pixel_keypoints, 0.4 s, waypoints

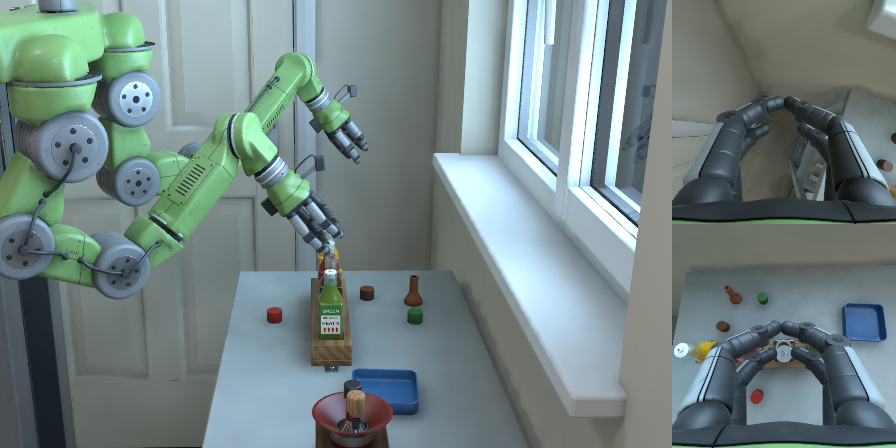R -9 27 1535, 64 72 27, 3 32 -95, 0, tips 19 -10 144, 18 4 143, -18 16 146, -18 -16 146. L 50 -175 2007, 56 68 48, 38 30 -87, 0, tips 18 6 145, 18 -7 145, -18 -24 147, -18 24 147. Base. Camera 719, 1 -95 -32

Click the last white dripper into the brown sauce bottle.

R452450501495519501495525501t500501500i500499500m500488496r500513495 L492335500t500498499i500502499m500501500r500500500 B500500500
